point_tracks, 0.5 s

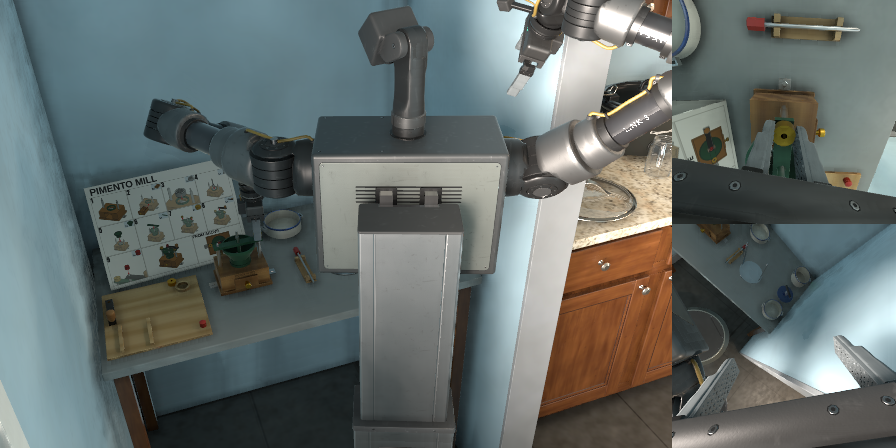R 369 -318 1347, -15 41 90, 26 -86 43, 110. L -224 26 1890, 3 84 55, 17 54 -83, 22. Base. Camera 1201, -3 -83 -55
0: (542.3, 26.4, 1.239)
1: (512.5, 91.3, 1.319)
2: (521.3, 42.4, 1.376)
10: (252.1, 196.0, 1.824)
11: (256.7, 236.4, 1.873)
12: (255.7, 228.2, 1.908)
base: (0.000, 0.000, 0.000)

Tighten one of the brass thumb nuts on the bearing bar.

0: (542.5, 26.5, 1.239)
1: (512.7, 91.3, 1.319)
2: (521.6, 42.5, 1.376)
10: (252.3, 195.9, 1.823)
11: (253.8, 233.7, 1.883)
12: (258.8, 230.6, 1.895)
